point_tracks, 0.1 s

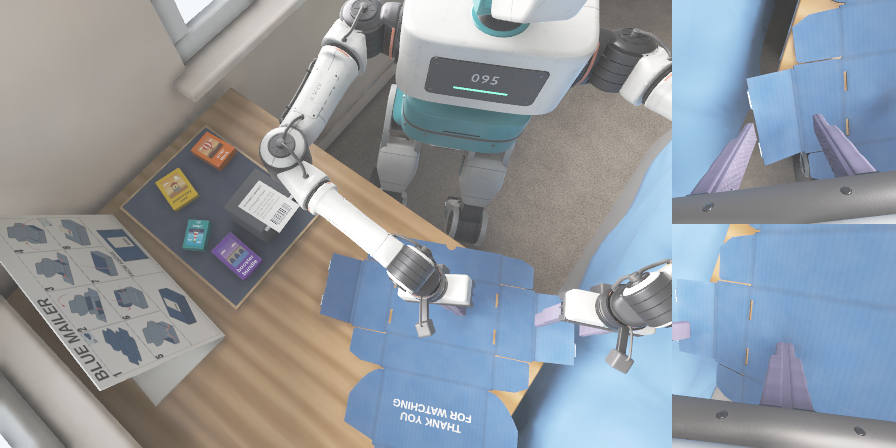R 258 177 887, 53 40 75, -82 3 57, 0. L 441 196 828, 0 36 93, -98 -20 7, 75. Base. Camera 932, -5 -36 -93
0: (438.7, 291.5, 0.798)
1: (463.4, 308.1, 0.882)
2: (453.9, 307.3, 0.893)
10: (597.3, 314.0, 0.715)
11: (537.0, 318.4, 0.831)
12: (586.6, 328.8, 0.824)
base: (0.000, 0.000, 0.000)

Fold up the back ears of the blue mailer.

0: (427.1, 292.9, 0.778)
1: (450.5, 309.5, 0.866)
2: (440.7, 308.5, 0.877)
10: (594.9, 321.5, 0.703)
11: (545.5, 327.7, 0.817)
12: (575.0, 333.8, 0.812)
